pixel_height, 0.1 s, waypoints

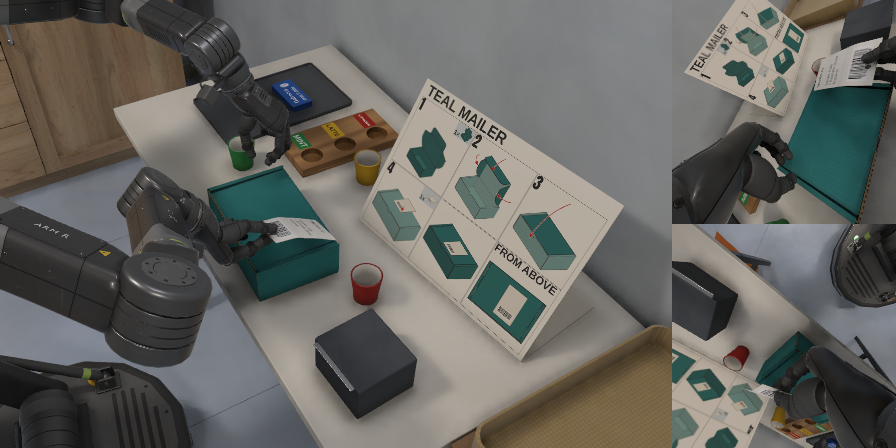R -98 829 825, 86 18 48, -16 98 -9, 0, tips 15 39 124, 24 48 125, 7 52 125, -10 42 56, -22 42 51. L -128 833 1033, -16 99 2, -98 -16 13, 18, tips 15 -31 124, 24 -64 126, 7 -63 125, -10 -40 66, -21 -39 60. Base. Camera 974, 1 70 72, 100 -1 0

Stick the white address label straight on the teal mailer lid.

R259202140500501500500t503513495i499497499m499496499r500500500l500500500 L260153142499499499501t500501500i500500500m500501500r500500500l500500500 B500500500
